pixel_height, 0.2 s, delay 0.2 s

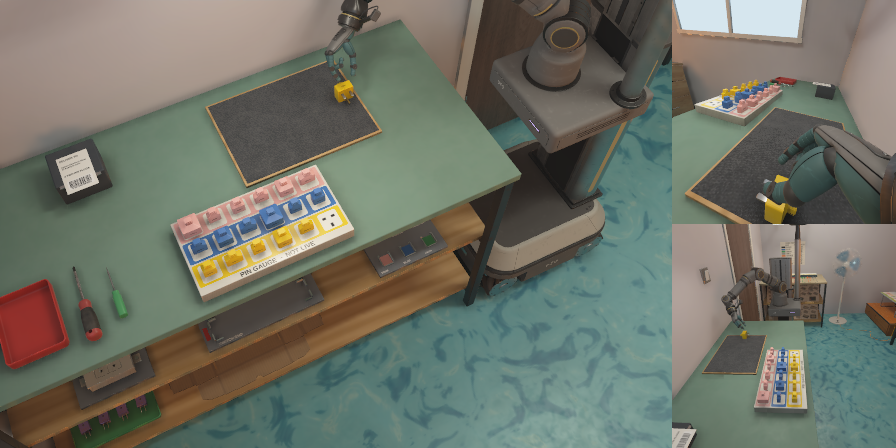R -13 1318 1248, 25 79 -56, -91 0 -41, 16, tips 13 19 104, 13 60 106, 5 36 62. Base. Camera 1415, -2 85 52, 100 3 0

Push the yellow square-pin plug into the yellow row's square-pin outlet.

R345074098500500500500t500500500i500500500m500500499 B502492500
